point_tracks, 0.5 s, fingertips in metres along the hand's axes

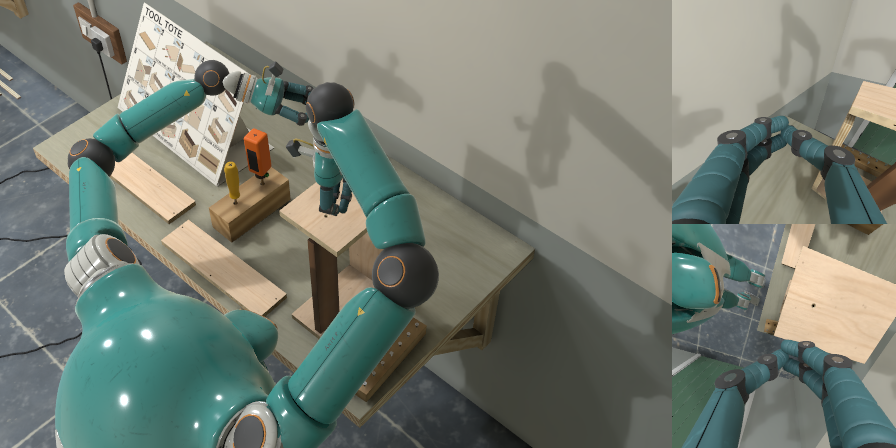R -1 -30 1553, 4 65 76, 38 -71 59, 0, tips 0 -3 145, 12 5 146, -12 5 146. L -30 -232 1852, 95 28 13, -14 75 -64, 0, tips 0 5 145, 12 -3 146, -12 -3 146. Base. Camera 1605, -3 -65 -76
0: (331.9, 157.2, 1.462)
1: (332.4, 210.0, 1.547)
2: (336.7, 201.9, 1.559)
3 thumb: (0.000, -0.003, 0.145)
4 index: (0.012, 0.005, 0.146)
5 middle: (-0.012, 0.005, 0.146)
10: (265.1, 93.6, 1.837)
11: (320.0, 114.1, 1.845)
12: (321.5, 107.6, 1.858)
13 thumb: (0.000, 0.005, 0.145)
14 index: (0.012, -0.003, 0.146)
15 middle: (-0.012, -0.003, 0.146)
base: (0.000, 0.000, 0.000)

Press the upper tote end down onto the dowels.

0: (331.6, 156.9, 1.462)
1: (332.2, 209.7, 1.547)
2: (336.5, 201.7, 1.559)
3 thumb: (0.000, -0.002, 0.144)
4 index: (0.012, 0.004, 0.146)
10: (264.9, 93.4, 1.837)
11: (319.8, 114.0, 1.845)
12: (321.2, 107.5, 1.858)
13 thumb: (0.000, 0.004, 0.144)
14 index: (0.012, -0.001, 0.146)
15 middle: (-0.012, -0.002, 0.146)
base: (0.010, 0.074, -0.104)
